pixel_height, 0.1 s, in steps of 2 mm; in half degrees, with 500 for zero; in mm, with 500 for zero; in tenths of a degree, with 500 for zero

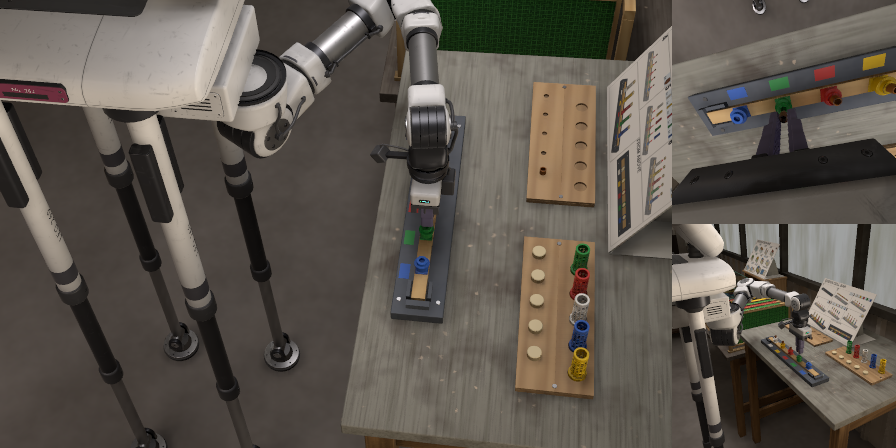R 63 1385 1113, 0 100 0, 16 0 99, 11. Base. Camera 2352, -6 78 62, 100 7 0

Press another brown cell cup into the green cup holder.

R426217480500500500489
